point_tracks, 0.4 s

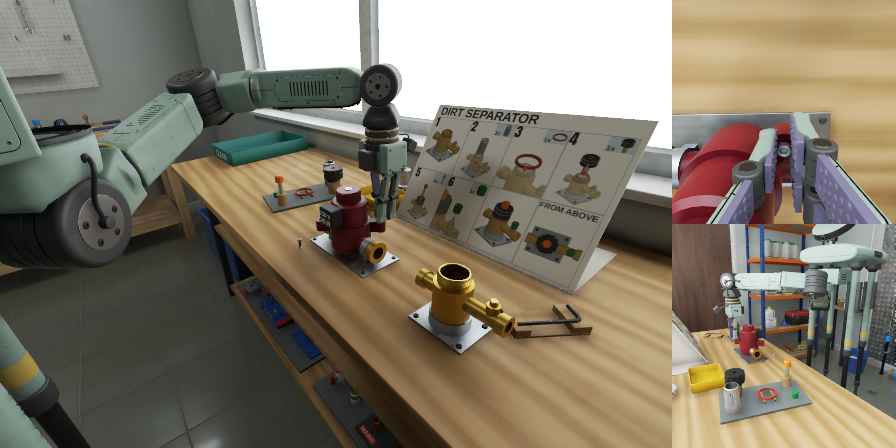R 98 -26 694, 7 89 44, 56 33 -76, 9. Base. Camera 390, -7 -89 -45
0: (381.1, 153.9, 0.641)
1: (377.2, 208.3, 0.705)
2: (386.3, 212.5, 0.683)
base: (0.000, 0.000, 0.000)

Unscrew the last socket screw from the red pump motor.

0: (378.2, 153.6, 0.643)
1: (372.6, 210.3, 0.697)
2: (385.5, 209.3, 0.697)
